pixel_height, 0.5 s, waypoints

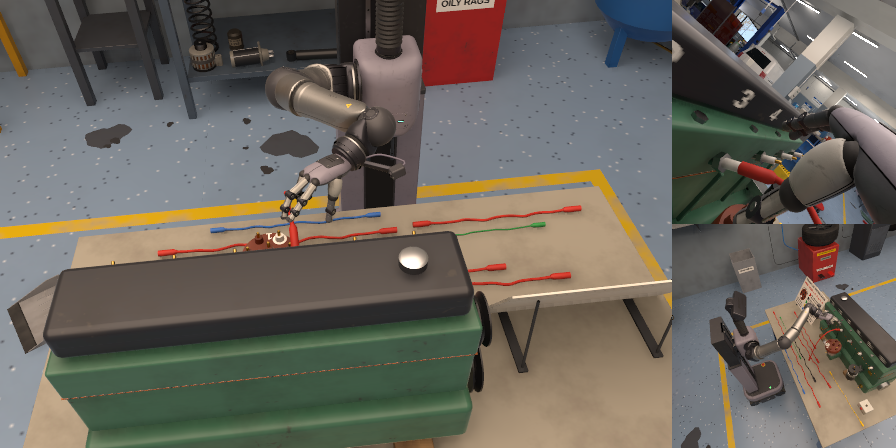R -74 742 731, -37 80 -47, -66 -58 -47, 81, tips 13 -11 103, 20 89 104, 5 89 106, -8 34 57. Base. Camera 1102, -3 72 69, 100 4 0

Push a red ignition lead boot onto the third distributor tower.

R307196355519480520463t500524501i500478501m500477500r500500499 B500500500
